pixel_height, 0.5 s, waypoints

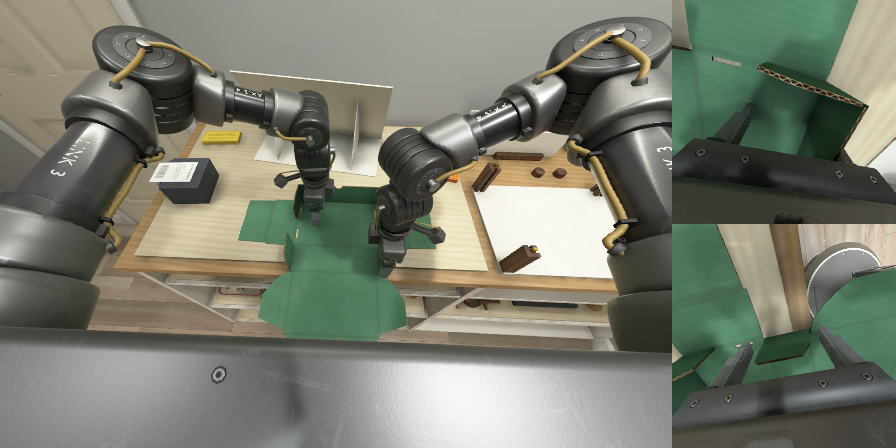R 114 528 250, 0 100 0, -6 0 -100, 92. L -51 554 404, 0 100 -1, 6 1 100, 80. Base. Head 2 57. Camera 580, 0 84 54, 100 0 0

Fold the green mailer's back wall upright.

R383236083500500500500 L318211015503500500499 B500500500
